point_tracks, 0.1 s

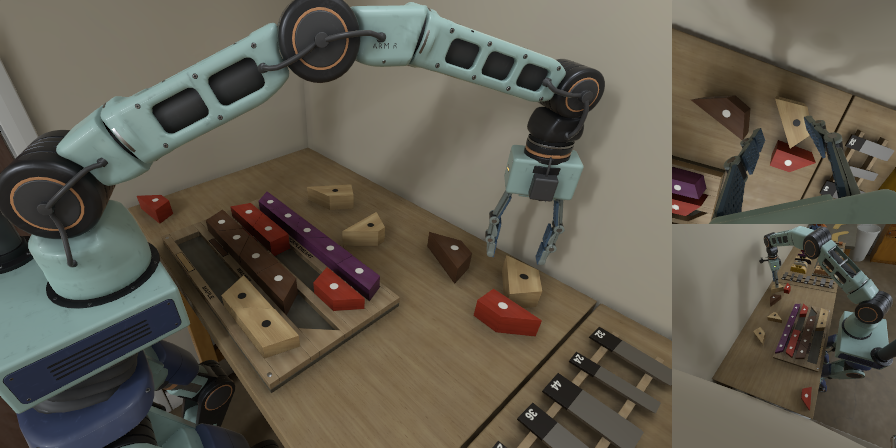R 323 44 696, 2 82 57, 96 15 -25, 71. Base. Camera 537, -3 -82 -57
0: (534.4, 188.7, 0.628)
1: (489.3, 243.2, 0.707)
2: (544.0, 251.7, 0.684)
base: (0.000, 0.000, 0.000)

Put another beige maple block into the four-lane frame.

0: (533.9, 188.3, 0.628)
1: (489.0, 242.9, 0.708)
2: (543.7, 251.3, 0.685)
base: (0.005, -0.014, 0.000)
